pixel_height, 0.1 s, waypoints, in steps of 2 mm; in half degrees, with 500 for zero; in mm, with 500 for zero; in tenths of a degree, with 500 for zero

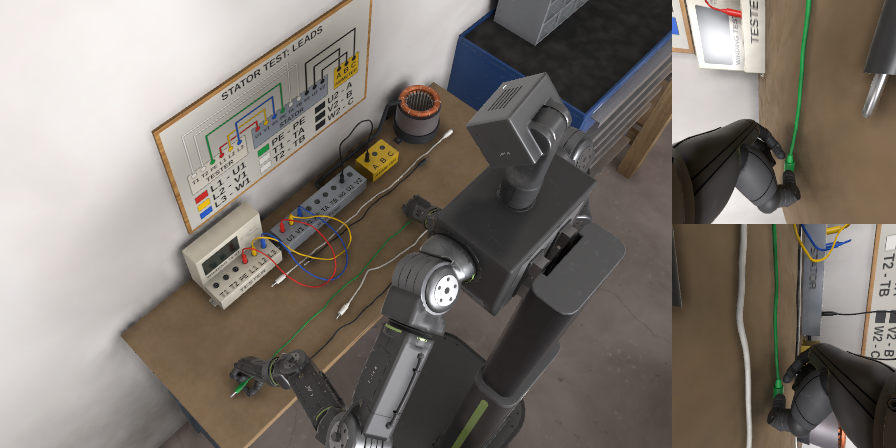R 240 1526 994, 28 73 63, -91 0 41, 8, tips 14 24 90, 15 54 91, 5 36 62, -8 34 55, -18 33 50. L -218 1526 497, -55 73 -42, 61 0 -79, 9, tips 14 -24 91, 14 -54 92, 6 -37 62, -8 -34 55, -18 -32 50. Base. Camera 2383, 0 85 53, 100 -1 0

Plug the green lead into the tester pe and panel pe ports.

R419211425500499501501t500500500i500500500m500500499r500500500l500500500 L240386425500500500501t500500500i500500500m500500500r500500499l501500499 B500500500
